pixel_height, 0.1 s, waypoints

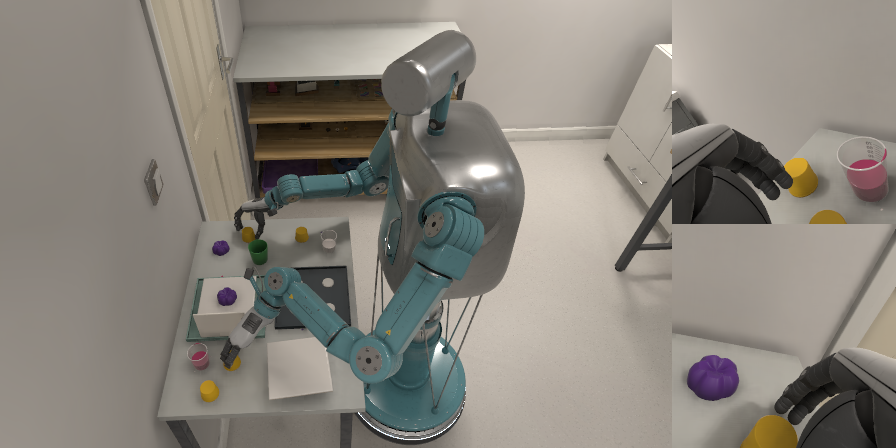R -289 1087 1074, -25 93 -26, -87 -10 48, 55, tips 15 12 124, 21 81 125, 4 82 125. L -253 1037 618, -35 94 6, 42 10 90, 57, tips 15 -11 124, 21 -83 125, 4 -83 125. Base. Camera 1118, 0 70 71, 100 1 0

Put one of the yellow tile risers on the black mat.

R247231025500501500491t500504500i500495500m500495500 L235347081500500500501t500500500i500500500m500500500 B500500500
